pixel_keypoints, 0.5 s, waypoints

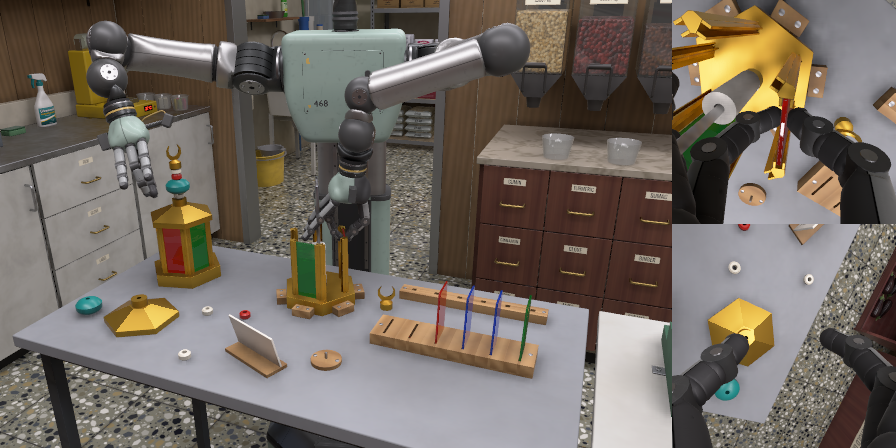R -376 -70 1193, 34 94 5, 12 1 -99, 53, tips 0 -36 145, 23 103 129, 0 35 147, -23 103 129. L 17 22 1327, -11 89 44, 99 6 13, 1, tips 0 11 144, 23 -80 145, 0 -8 147, -23 -87 141. Base. Camera 1489, -2 -93 -36

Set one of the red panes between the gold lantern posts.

R292362500317448502310445497t500500500i500500500m500500500r500500500 L514428495516503496499502494t500511500i500488493m500488500r500492495 B500500500
